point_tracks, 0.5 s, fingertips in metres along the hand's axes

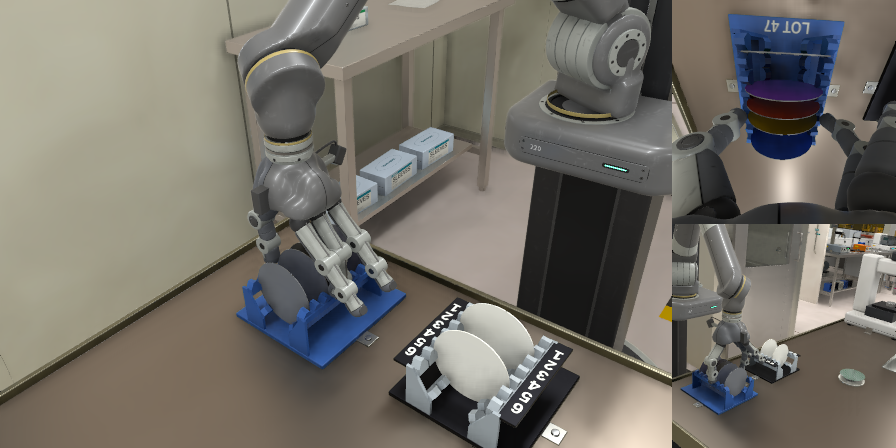R -47 60 854, 6 84 54, 75 32 -58, 101, tips 0 -64 176, 30 125 157, 0 61 178, -30 125 157. Camera 605, -6 -84 -54
0: (293.4, 191.7, 0.789)
1: (271.7, 251.0, 0.889)
2: (334.2, 282.4, 0.819)
3 thumb: (0.000, -0.064, 0.176)
4 index: (0.030, 0.125, 0.157)
5 middle: (0.000, 0.061, 0.178)
6 ring: (-0.030, 0.125, 0.157)

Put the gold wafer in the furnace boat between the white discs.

0: (293.9, 191.1, 0.789)
1: (274.5, 251.8, 0.885)
2: (331.4, 280.4, 0.822)
3 thumb: (0.000, -0.059, 0.176)
5 middle: (0.000, 0.056, 0.178)
